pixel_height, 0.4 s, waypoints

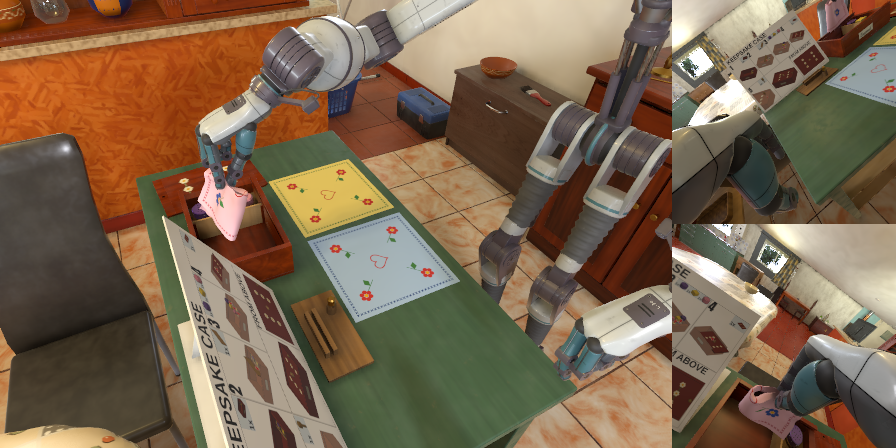R -211 475 658, -20 98 -8, -89 -21 -41, 0, tips 22 48 155, 26 67 156, 9 56 78. L 383 591 339, 0 100 0, 96 0 28, 33, tips 21 -21 153, 21 -95 154, 9 -54 93. Base. Camera 695, 0 67 74, 100 0 0

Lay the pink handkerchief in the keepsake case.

R219224114492500513500t501518494i502484495m500500500 L586363104500500500499t500499500i500501500m500500500 B500500500
